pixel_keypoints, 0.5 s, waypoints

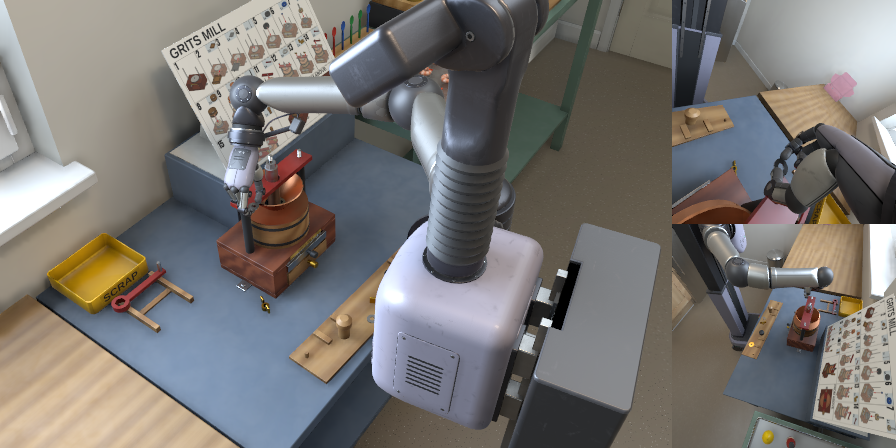R -147 -28 1218, 15 75 65, -35 65 -67, 7, tips 14 25 91, 15 51 92, 5 38 53, -9 36 47. Base. Camera 1795, -1 -73 -69

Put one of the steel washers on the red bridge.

R391375513410451510405461514t500505498i501494497m500500500r500500501 B500500500
